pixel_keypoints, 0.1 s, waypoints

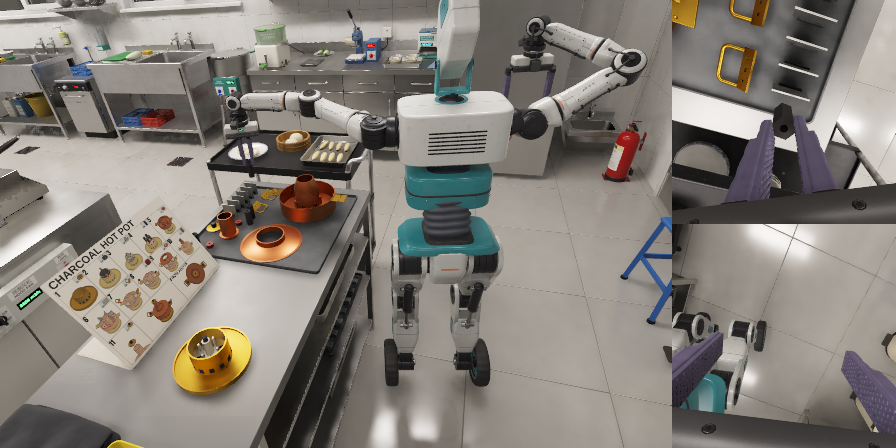R 689 -443 1470, 8 82 57, 99 -3 -9, 128. L -366 -260 1683, 8 82 57, -99 13 -6, 22. Base. Camera 859, -8 -82 -57

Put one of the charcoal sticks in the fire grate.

R692268499665321499706317499 L407368459411410460415410459 B500500500
